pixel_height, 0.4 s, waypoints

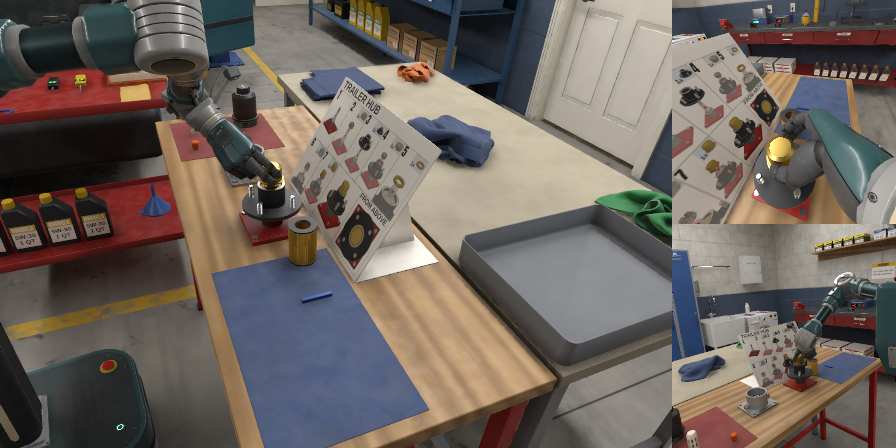R -122 493 904, 59 77 25, 41 -2 -91, 39, tips 15 20 124, 24 74 125, 6 75 125, -10 42 56, -22 41 51. Base. Camera 633, 2 57 82, 100 -4 0

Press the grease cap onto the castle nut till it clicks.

R268176124500500500485t501527492i498486497m499483495r500499501l500500500 B500500500
